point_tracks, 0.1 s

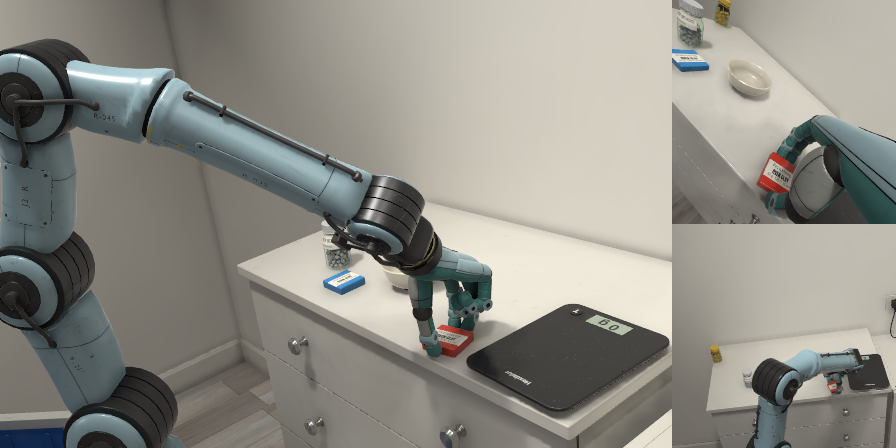R 158 155 1058, 16 93 34, 63 -36 69, 51, tips 18 21 148, 28 90 149, 7 90 149, -12 48 77, -25 46 69. Camera 552, -16 -93 -34
0: (437.3, 255.3, 1.017)
1: (432.8, 344.2, 1.033)
2: (459.4, 320.9, 1.083)
3: (0.018, 0.021, 0.148)
4: (0.028, 0.090, 0.149)
5: (0.007, 0.090, 0.149)
6: (-0.012, 0.048, 0.077)
7: (-0.025, 0.046, 0.069)

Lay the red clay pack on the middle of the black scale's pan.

0: (443.2, 231.6, 0.997)
1: (441.3, 320.0, 1.019)
2: (462.9, 302.2, 1.058)
3: (0.019, 0.032, 0.147)
4: (0.027, 0.085, 0.148)
5: (0.007, 0.085, 0.148)
6: (-0.012, 0.048, 0.073)
7: (-0.024, 0.047, 0.066)
